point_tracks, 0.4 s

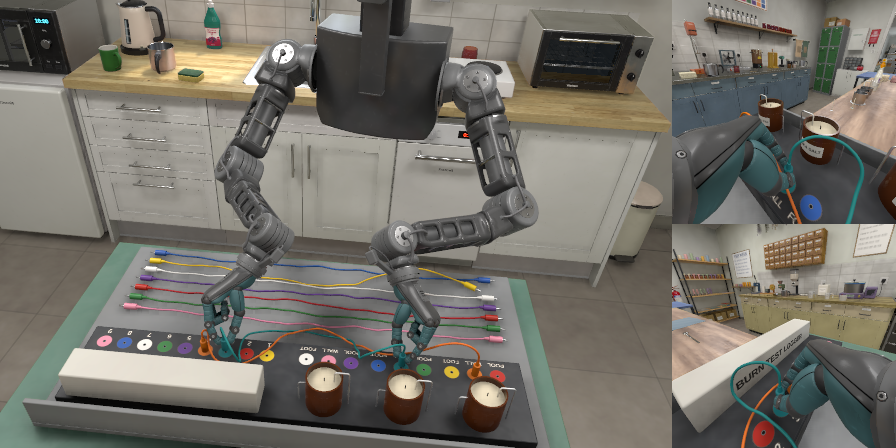R -219 223 1061, 5 100 0, -96 5 -27, 0, tips 15 37 124, 16 59 125, 6 45 63, -10 43 55. L 132 251 1043, -32 94 7, -81 -32 50, 2, tips 15 -35 124, 17 -58 125, 7 -45 62, -10 -43 56. Base. Camera 899, 3 -81 -59
0: (220.4, 275.7, 1.061)
1: (228.9, 336.2, 1.064)
2: (218.4, 337.3, 1.059)
3: (0.015, 0.037, 0.124)
4: (0.016, 0.059, 0.125)
5: (0.006, 0.045, 0.063)
6: (-0.010, 0.043, 0.055)
10: (424.2, 295.0, 1.034)
11: (398.4, 350.6, 1.048)
12: (408.5, 355.6, 1.037)
13: (0.015, -0.035, 0.124)
14: (0.017, -0.058, 0.125)
15: (0.007, -0.045, 0.062)
16: (-0.010, -0.043, 0.056)
base: (0.000, 0.000, 0.000)

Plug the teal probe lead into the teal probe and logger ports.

0: (219.9, 277.0, 1.066)
1: (228.7, 337.3, 1.068)
2: (218.4, 338.4, 1.063)
3: (0.018, 0.062, 0.113)
4: (0.021, 0.035, 0.114)
6: (-0.010, 0.043, 0.056)
10: (424.1, 296.3, 1.040)
11: (398.8, 352.1, 1.052)
12: (407.8, 356.5, 1.042)
13: (0.018, -0.057, 0.115)
14: (0.020, -0.037, 0.116)
15: (0.007, -0.045, 0.063)
